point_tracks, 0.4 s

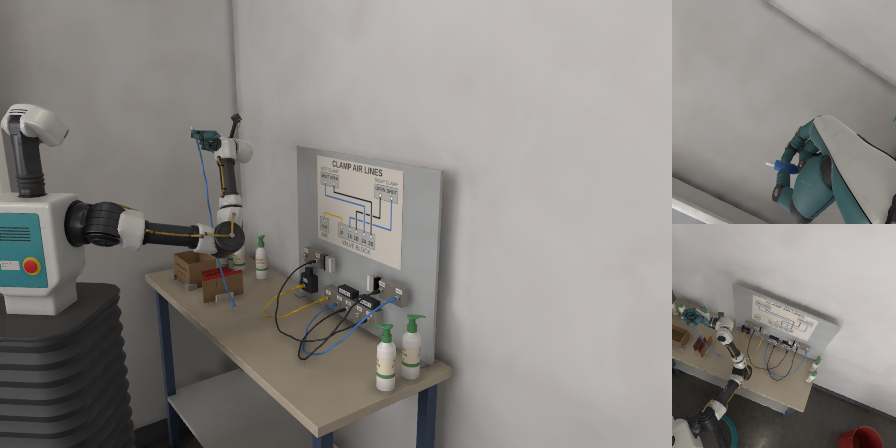R -495 -312 1851, -98 -18 2, 7 -25 97, 1, tips 16 34 106, 19 56 108, 6 45 63, -10 43 56, -22 42 51. Base. Camera 809, 0 -97 -26
0: (224.7, 138.3, 1.848)
1: (189.4, 132.3, 1.841)
2: (191.4, 131.7, 1.861)
3: (0.016, 0.034, 0.106)
4: (0.019, 0.056, 0.108)
5: (0.006, 0.045, 0.063)
6: (-0.010, 0.043, 0.056)
7: (-0.022, 0.042, 0.051)
base: (0.000, 0.000, 0.000)

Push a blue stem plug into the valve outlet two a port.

0: (224.6, 138.3, 1.848)
1: (189.4, 132.2, 1.841)
2: (191.3, 131.7, 1.861)
3: (0.017, 0.041, 0.103)
4: (0.020, 0.049, 0.104)
7: (-0.021, 0.041, 0.051)
